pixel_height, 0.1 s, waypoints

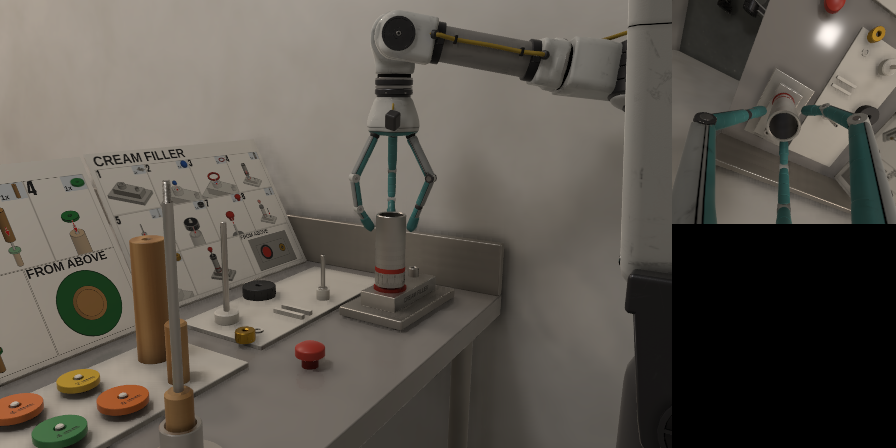R 91 211 974, 0 100 0, -81 0 58, 61, tips 0 -37 199, 32 18 200, -32 18 200. Base. Camera 371, 0 22 98, 100 0 0

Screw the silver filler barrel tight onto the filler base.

R390221160500442500499t500500500i500500500m500500500 B501500500
